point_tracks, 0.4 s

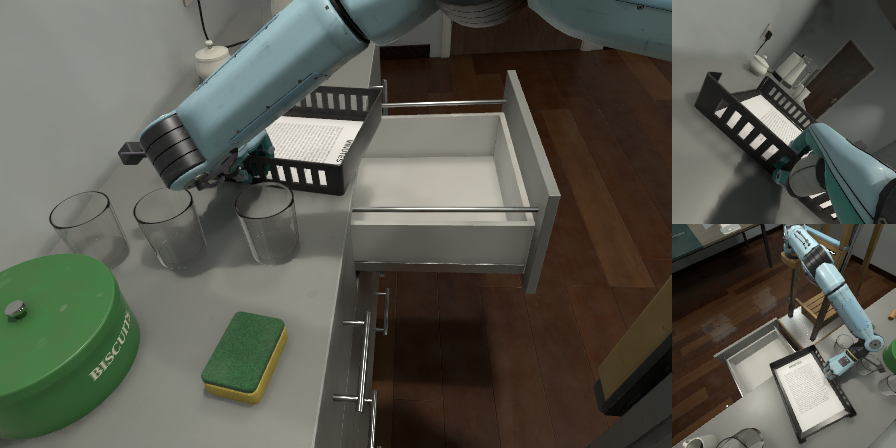R -150 -87 808, 18 48 86, 11 -88 47, 0, tips 15 38 124, 19 52 125, 4 51 124, -13 49 122, -28 50 110. Camera 1299, -10 -75 -66
0: (218.2, 124.2, 0.705)
1: (244.8, 176.0, 0.803)
2: (247.1, 166.2, 0.813)
3: (0.015, 0.038, 0.124)
4: (0.019, 0.052, 0.125)
5: (0.004, 0.051, 0.124)
6: (-0.013, 0.049, 0.122)
7: (-0.028, 0.050, 0.110)

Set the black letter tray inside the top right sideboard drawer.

0: (208.6, 97.6, 0.673)
1: (238.4, 152.9, 0.773)
2: (240.8, 142.4, 0.782)
3: (0.018, 0.060, 0.115)
4: (0.019, 0.039, 0.120)
5: (0.004, 0.047, 0.123)
6: (-0.012, 0.044, 0.120)
7: (-0.027, 0.048, 0.109)
